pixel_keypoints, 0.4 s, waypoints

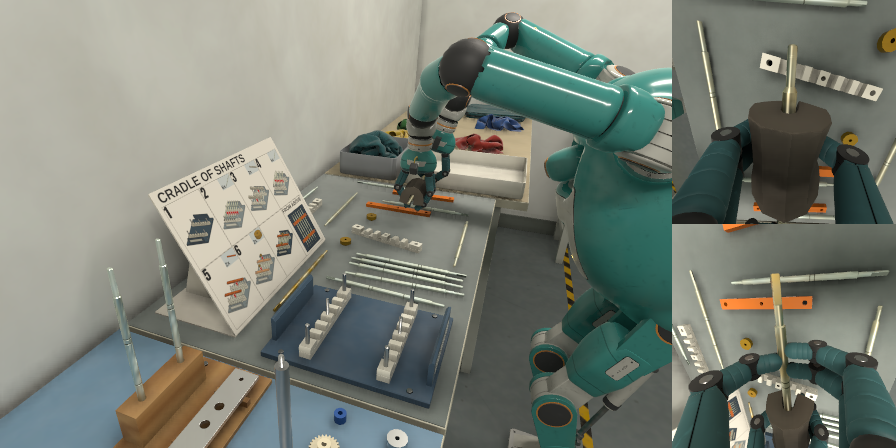R 247 -128 1248, -26 84 47, 89 40 -22, 2, tips 0 -10 129, 12 9 130, -12 9 130. L 207 -55 1161, 0 90 43, -93 -16 33, 12, tips 0 19 146, 12 -10 147, -12 -10 147. Base. Camera 554, 1 -90 -43

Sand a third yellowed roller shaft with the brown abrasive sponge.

R596369506584430501589432501t500515490i500487493m500484487 L583410462568475466575478470t500497499i500502500m500503500 B500500500
